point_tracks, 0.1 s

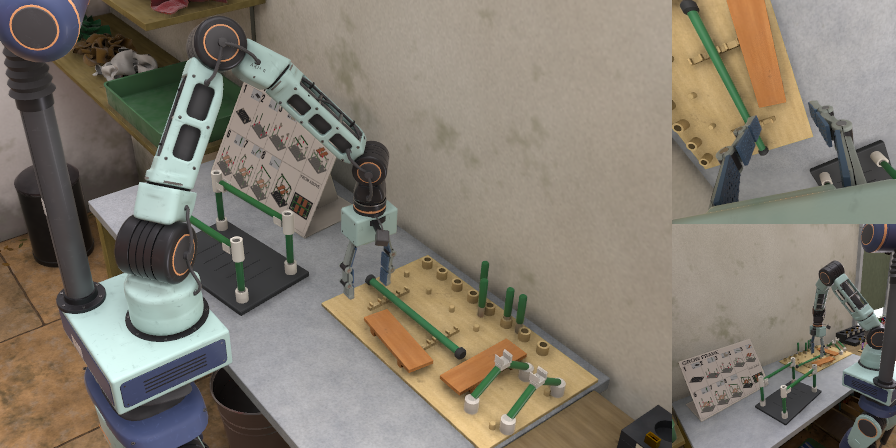R 64 119 1683, 0 82 57, -86 29 -42, 75. Base. Camera 2012, -1 -83 -56
0: (367.8, 233.1, 1.615)
1: (385.8, 273.6, 1.703)
2: (346.4, 288.4, 1.663)
base: (0.000, 0.000, 0.000)

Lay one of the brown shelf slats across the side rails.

0: (383.5, 253.3, 1.602)
1: (401.8, 294.0, 1.688)
2: (361.9, 308.8, 1.649)
